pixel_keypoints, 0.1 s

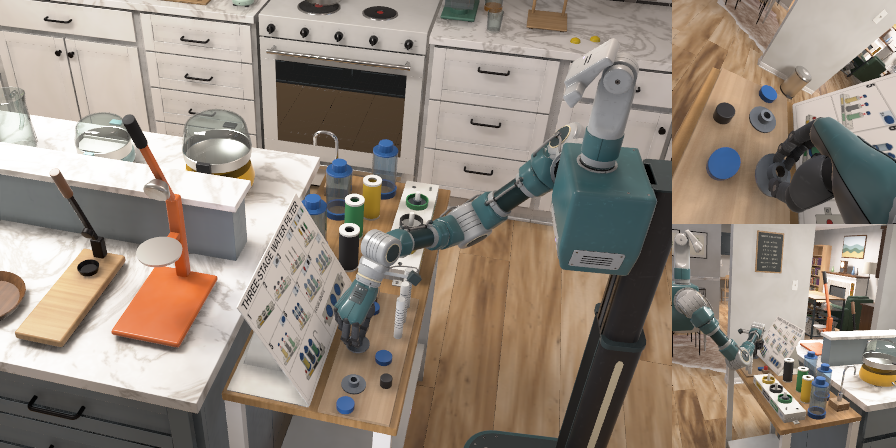R 50 265 1757, -3 80 60, -57 48 -67, 17, tips 15 29 124, 23 61 125, 6 59 126, -10 40 61, -21 40 55. Base. Camera 2185, 2 -80 -60

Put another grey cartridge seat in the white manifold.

R530583518530636514525644520t501514496i499493498m500494497r500500497l500500498 B500500500
